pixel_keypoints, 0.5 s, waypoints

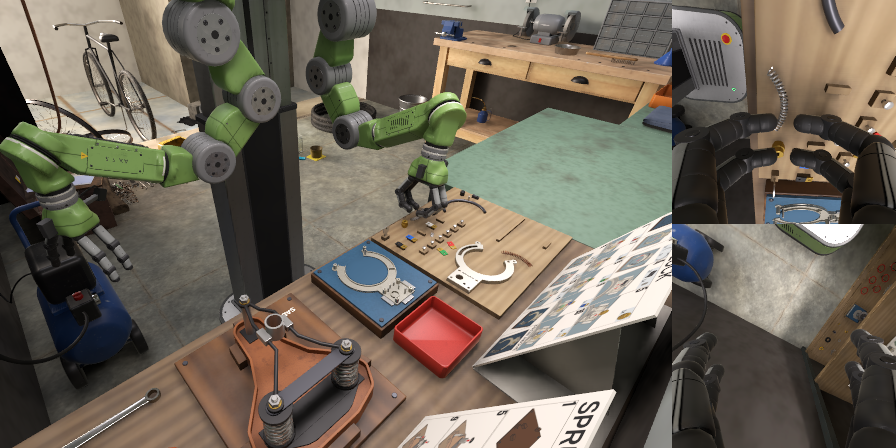R -508 81 774, -1 81 58, 96 17 -22, 126, tips 18 -74 147, 18 74 147, -18 74 147, -18 -74 147. L 206 -26 956, -17 90 41, 74 39 -55, 13, tips 18 15 130, 18 -14 130, -18 -14 130, -18 14 130. Base. Camera 1365, 1 -82 -58

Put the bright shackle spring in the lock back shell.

R233485500 L592419503585490502572481506t500500500i500498501m500498500r500502501 B500500500
